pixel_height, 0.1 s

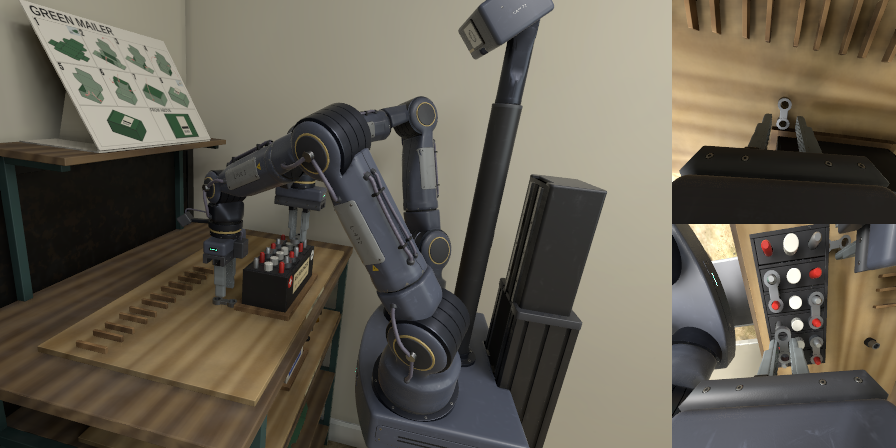R -63 298 879, 0 100 0, -97 0 25, 15. L -205 394 769, 0 100 1, 16 -1 99, 34. Base. Camera 449, 3 29 96, 100 -10 0

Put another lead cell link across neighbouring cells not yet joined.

R299236149500497500493 L224285055 B500500500
